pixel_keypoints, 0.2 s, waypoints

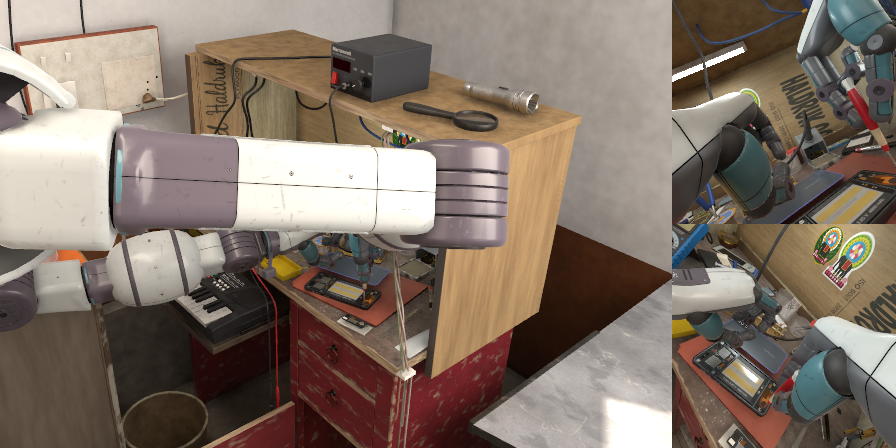R 63 96 1378, -2 85 52, 33 -49 81, 0, tips 22 44 153, 25 70 155, 9 56 79. L 22 63 1493, 69 46 56, -56 83 0, 0, tips 24 -45 133, 27 -72 135, 9 -54 93. Base. Camera 1592, 3 -88 -47

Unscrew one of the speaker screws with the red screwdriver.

R534496501529573501531565502t501513496i502486495m500500500 L471505501507547501511536501t500500500i500500500m500500499 B500500500
